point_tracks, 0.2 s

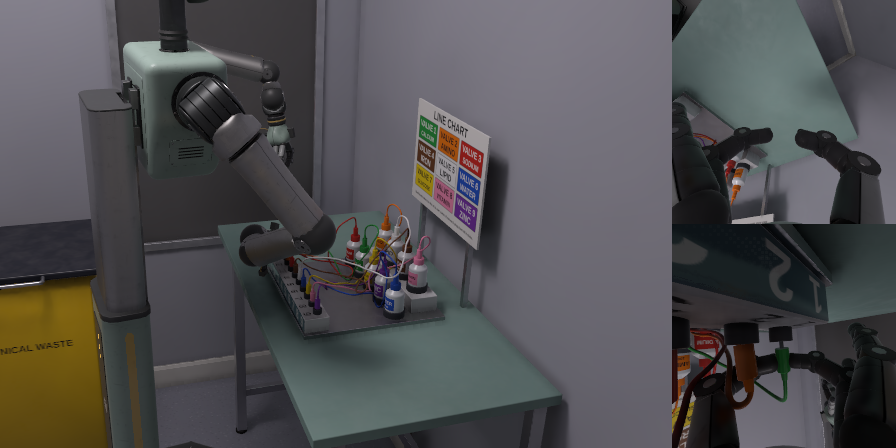R -147 67 2186, 29 12 95, -94 -17 31, 6, tips 0 -14 128, 23 78 145, 0 10 130, -23 78 145. L -165 -181 2425, 15 94 31, 36 -34 87, 22, tips 0 21 129, 23 -102 129, 0 -19 131, -23 -100 131. Base. Camera 993, 3 -92 -39
0: (269.7, 241.9, 2.073)
1: (289.2, 246.6, 2.182)
2: (280.9, 245.0, 2.190)
3: (0.000, -0.014, 0.128)
4: (0.023, 0.078, 0.145)
5: (0.000, 0.010, 0.130)
6: (-0.023, 0.078, 0.145)
10: (277.8, 131.4, 2.389)
11: (286.9, 165.7, 2.444)
12: (281.4, 169.3, 2.407)
13: (0.000, 0.021, 0.129)
14: (0.023, -0.102, 0.129)
15: (0.000, -0.019, 0.131)
16: (-0.023, -0.100, 0.131)
base: (0.000, 0.000, 0.000)

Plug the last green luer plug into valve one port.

0: (269.1, 241.9, 2.071)
1: (287.4, 248.1, 2.181)
2: (281.2, 246.9, 2.187)
3: (0.000, 0.001, 0.119)
5: (0.000, -0.015, 0.112)
10: (277.7, 131.3, 2.388)
11: (286.8, 165.6, 2.444)
12: (281.3, 169.2, 2.407)
14: (0.023, -0.102, 0.130)
16: (-0.023, -0.103, 0.129)
